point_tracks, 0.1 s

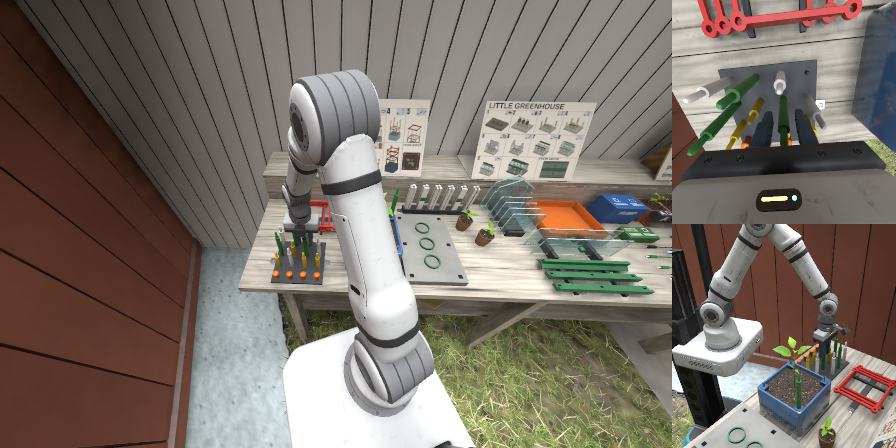R -111 62 802, 1 68 73, 100 3 -4, 31. Base. Head -18 48. Camera 735, 0 -67 -74
0: (300.0, 217.0, 0.714)
1: (297.0, 240.2, 0.803)
2: (311.1, 240.7, 0.801)
base: (0.000, 0.000, 0.000)
head: (-0.313, 0.837)

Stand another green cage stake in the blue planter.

0: (299.9, 217.8, 0.715)
1: (296.9, 240.9, 0.804)
2: (311.0, 241.3, 0.802)
head: (-0.311, 0.837)
